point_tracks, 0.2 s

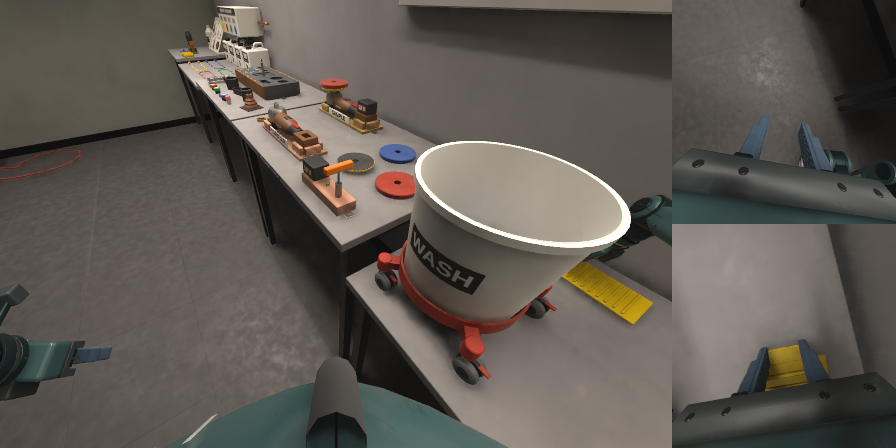R 586 87 662, -17 50 85, 87 -33 37, 40. L -433 226 439, -1 39 92, 100 0 1, 42. Base. Head 0 42. Camera 522, 0 -74 -67
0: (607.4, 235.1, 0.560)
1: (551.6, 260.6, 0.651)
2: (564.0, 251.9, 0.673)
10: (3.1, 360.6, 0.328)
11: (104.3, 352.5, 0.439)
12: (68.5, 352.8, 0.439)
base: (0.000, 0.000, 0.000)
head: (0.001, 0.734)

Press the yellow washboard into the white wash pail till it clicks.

0: (607.1, 235.4, 0.561)
1: (552.4, 260.1, 0.653)
2: (562.8, 252.8, 0.672)
head: (0.001, 0.732)
